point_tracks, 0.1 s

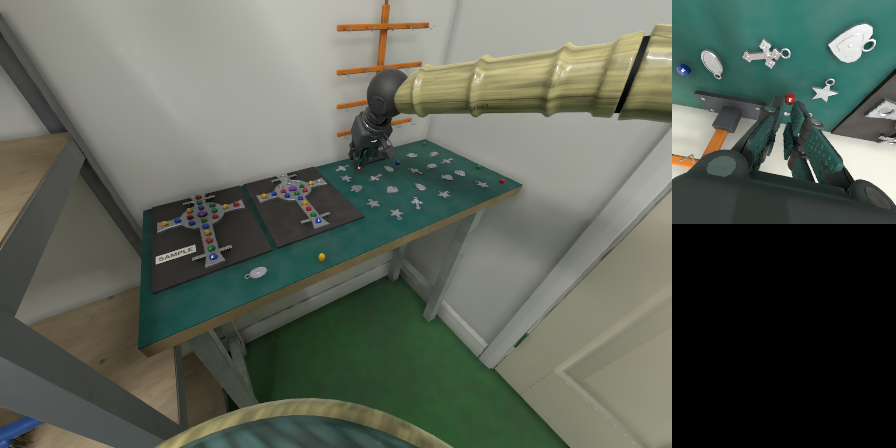R 62 -187 717, -18 30 94, -94 21 -25, 11. Camera 369, 0 -77 -64
0: (370.3, 129.2, 0.605)
1: (362.0, 155.8, 0.721)
2: (351.7, 157.4, 0.713)

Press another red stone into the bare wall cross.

0: (355.0, 129.3, 0.581)
1: (349.0, 156.9, 0.697)
2: (342.0, 157.8, 0.693)
